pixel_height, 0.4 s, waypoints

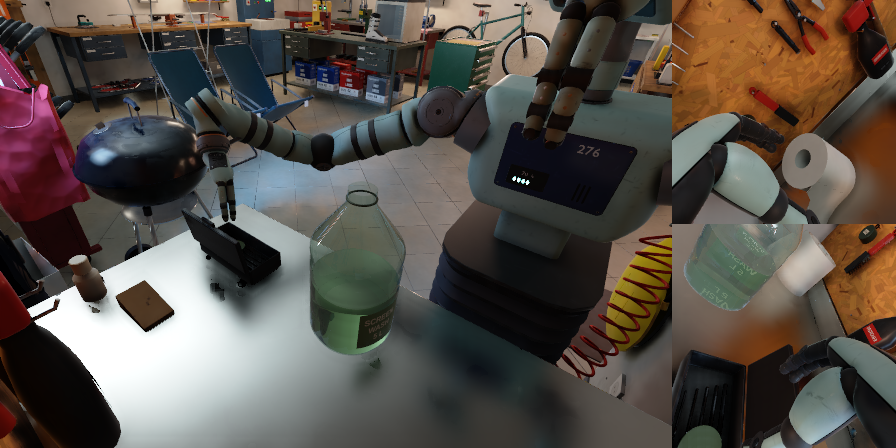R -213 395 630, 1 100 -5, 32 -5 -95, 68, tips 13 -1 104, 18 80 105, 3 80 105. L 173 73 269, 0 100 0, 61 0 79, 81, tips 13 10 103, 18 -89 104, 3 -89 105. Camera 544, 2 56 82, 100 -4 0

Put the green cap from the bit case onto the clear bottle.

R232215121506481501501t500501500m500500500 L555112471500500500500
